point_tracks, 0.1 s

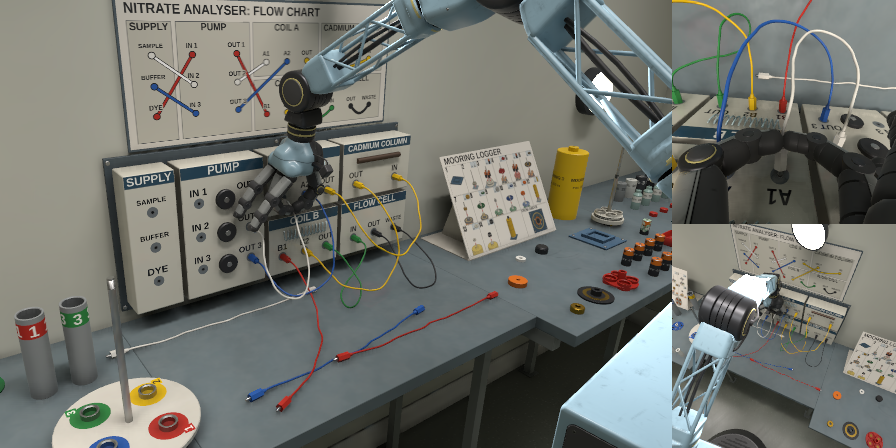R -99 -29 1235, -14 86 48, -77 21 -60, 0, tips 0 -12 159, 30 117 163, 0 7 162, -30 117 163. Base. Camera 652, 3 -93 -37
0: (296.7, 160.9, 1.177)
1: (294.5, 209.3, 1.241)
2: (287.2, 211.1, 1.229)
3: (0.000, -0.012, 0.159)
4: (0.030, 0.117, 0.163)
5: (0.000, 0.007, 0.162)
6: (-0.030, 0.117, 0.163)
base: (0.000, 0.000, 0.000)

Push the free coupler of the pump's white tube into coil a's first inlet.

0: (298.2, 157.2, 1.170)
1: (293.7, 204.3, 1.240)
2: (286.5, 206.1, 1.227)
3: (0.000, -0.007, 0.156)
5: (0.000, 0.000, 0.157)
